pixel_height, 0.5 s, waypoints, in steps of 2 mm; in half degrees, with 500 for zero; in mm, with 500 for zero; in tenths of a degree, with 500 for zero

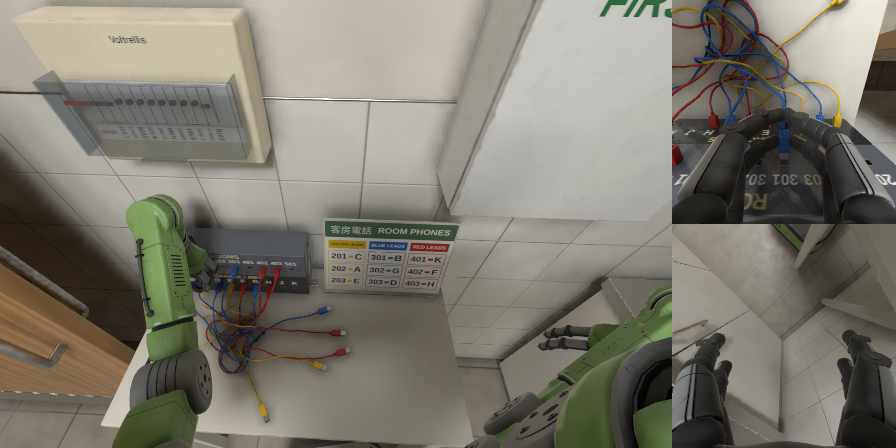R 535 673 190, 0 100 0, -72 0 69, 126, tips 18 -74 147, 18 74 147, -18 74 147, -18 -74 147. L -350 666 387, 0 100 1, -100 0 7, 0, tips 18 4 147, 18 -6 146, -18 -11 145, -18 13 145. Base. Camera 1654, 0 75 66, 100 0 0

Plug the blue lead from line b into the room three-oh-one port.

R582363490 L202277494497499500501t500469479i500540469m500539473r500461474
